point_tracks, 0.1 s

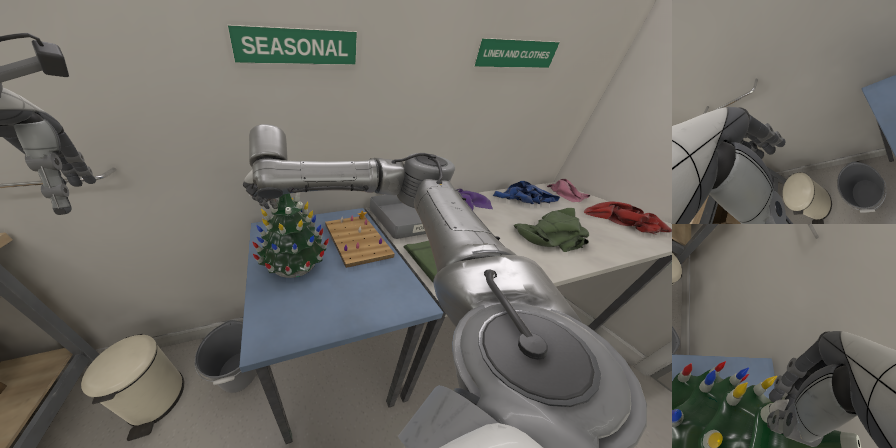R -196 -61 673, 22 56 80, -85 -29 44, 8, tips 16 37 135, 26 62 136, 7 60 135, -11 45 64. L -406 -54 348, 0 84 55, 61 43 -67, 104, tips 9 10 133, 25 -112 135, 6 -113 135, -11 -113 131. Base. Head -37 33. Camera 590, 0 -84 -55
0: (248.5, 172.9, 0.577)
1: (273.0, 203.7, 0.667)
2: (266.3, 201.5, 0.679)
3: (0.016, 0.037, 0.135)
4: (0.026, 0.062, 0.136)
5: (0.007, 0.060, 0.135)
6: (-0.011, 0.045, 0.064)
10: (14.0, 100.3, 0.283)
11: (66.5, 202.9, 0.307)
12: (80.2, 176.3, 0.389)
13: (0.009, 0.010, 0.133)
14: (0.025, -0.112, 0.135)
15: (0.006, -0.113, 0.135)
16: (-0.011, -0.113, 0.131)
base: (0.000, 0.000, 0.000)
head: (-0.652, 0.575)

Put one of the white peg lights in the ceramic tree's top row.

0: (248.8, 173.0, 0.578)
1: (273.4, 203.8, 0.667)
2: (266.3, 201.4, 0.680)
3: (0.016, 0.036, 0.135)
5: (0.007, 0.061, 0.135)
10: (14.4, 100.3, 0.283)
11: (66.9, 202.9, 0.307)
12: (80.4, 176.2, 0.390)
